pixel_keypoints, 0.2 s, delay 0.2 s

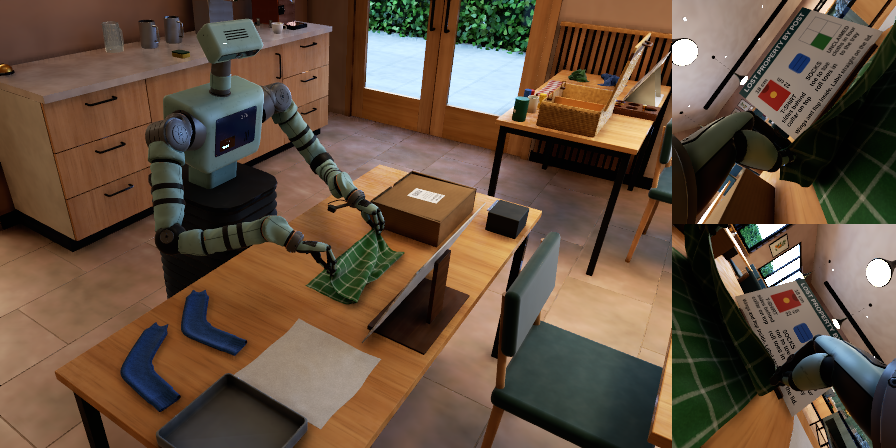R -18 134 1540, 41 89 18, 89 -35 -31, 0, tips 11 45 102, 17 33 102, 2 46 109. L 138 23 1742, 40 90 18, -61 12 78, 0, tips 13 -37 104, 18 -42 105, 4 -35 104. Base. Camera 968, 2 -87 -50

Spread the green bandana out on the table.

R458519531475574526481570526t507527482i497484490m503480488 L513467524527516520532515520t505469480i496524486m502509494 B500500500
